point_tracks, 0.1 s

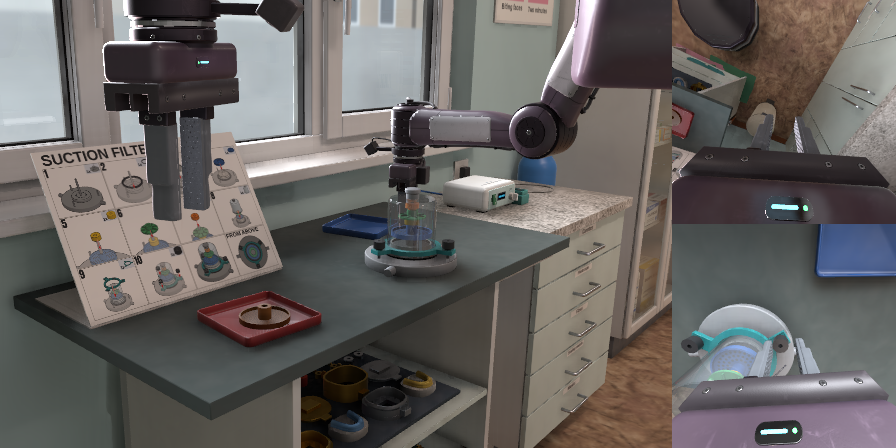R 152 -15 1491, 0 97 25, 41 -23 88, 32. L -122 -20 546, -1 97 25, -37 23 -90, 30. Base. Camera 438, 1 -97 -25
0: (406.9, 161.2, 1.461)
1: (401.3, 218.6, 1.468)
2: (409.0, 213.4, 1.514)
10: (173.4, 42.4, 0.516)
11: (162.4, 204.9, 0.523)
12: (198.5, 192.4, 0.569)
base: (0.000, 0.000, 0.000)

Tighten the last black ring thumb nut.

0: (406.8, 161.4, 1.460)
1: (406.9, 219.1, 1.465)
2: (403.5, 213.3, 1.516)
10: (173.0, 42.7, 0.516)
11: (161.9, 205.1, 0.523)
12: (198.0, 192.7, 0.569)
